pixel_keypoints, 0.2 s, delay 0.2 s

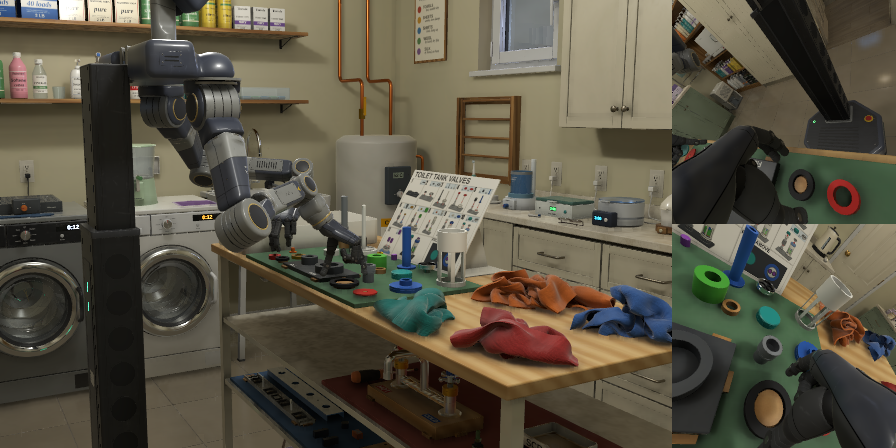R 22 118 1890, 0 99 15, 99 -2 13, 63, tips 15 -7 124, 15 100 125, 6 43 74, -10 40 66, -21 39 60. L -158 61 2205, 0 99 15, 39 -14 91, 66, tips 15 -6 125, 23 -87 126, 6 -87 125, -10 -40 67, -22 -39 60. Base. Camera 451, 0 -99 -15

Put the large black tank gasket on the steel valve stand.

R508512502493583502523582502t500502500i500497500m500500500r500500500l501500500 L445469500453526502438533498t500500500i500500500m500500500r500500500l501500500 B500500500
